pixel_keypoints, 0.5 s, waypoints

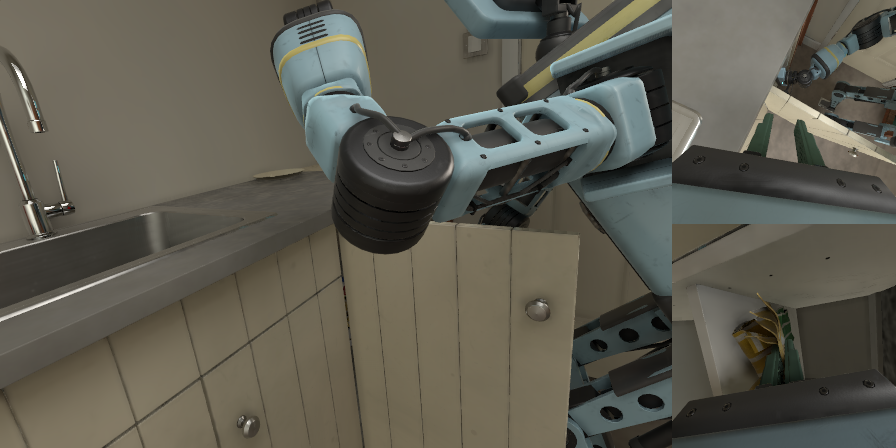R 41 208 970, -88 28 39, -36 -92 -17, 5. L 23 -124 635, 26 71 65, 93 0 -37, 31. Base. Camera 1064, -12 -96 -26

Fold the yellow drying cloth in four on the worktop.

R562613492522630492520622494 L493303500 B500500500
